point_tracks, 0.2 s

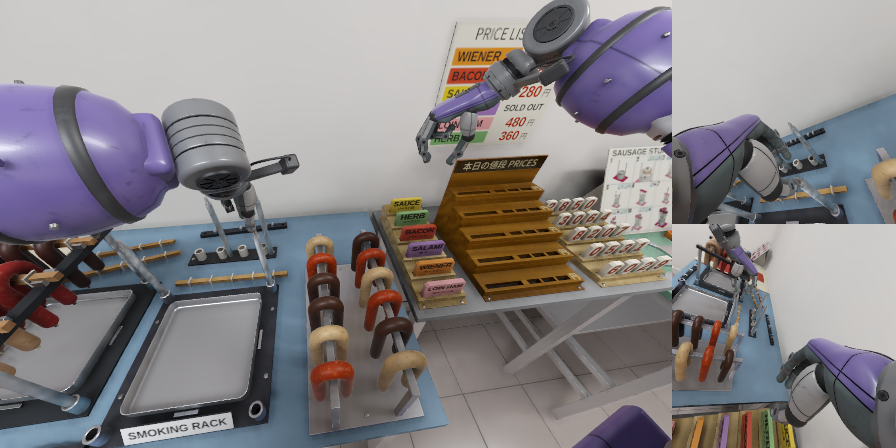R 217 -142 472, 0 76 65, -92 -25 30, 30, tips 15 24 124, 24 70 125, 7 69 125, -10 40 66. L -169 -11 436, -4 71 71, 44 65 -62, 28, tips 15 -26 125, 23 -68 125, 6 -68 125, -10 -40 66. Base. Camera 1311, 0 -76 -64
0: (458.4, 90.6, 0.394)
1: (451.0, 157.8, 0.464)
2: (425.8, 153.9, 0.479)
3: (0.015, 0.024, 0.124)
4: (0.024, 0.070, 0.125)
5: (0.007, 0.069, 0.125)
6: (-0.010, 0.040, 0.066)
10: (230.2, 162.0, 0.351)
11: (250.4, 225.6, 0.421)
12: (245.6, 210.1, 0.450)
13: (0.015, -0.026, 0.125)
14: (0.023, -0.068, 0.125)
15: (0.006, -0.068, 0.125)
16: (-0.010, -0.040, 0.066)
base: (0.000, 0.000, 0.000)

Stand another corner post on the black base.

0: (458.2, 90.3, 0.394)
1: (450.9, 157.6, 0.464)
2: (425.6, 153.7, 0.479)
3: (0.015, 0.025, 0.124)
4: (0.024, 0.070, 0.126)
6: (-0.010, 0.041, 0.066)
10: (211.9, 145.1, 0.359)
11: (234.3, 210.7, 0.427)
12: (232.5, 196.2, 0.458)
15: (0.006, -0.069, 0.125)
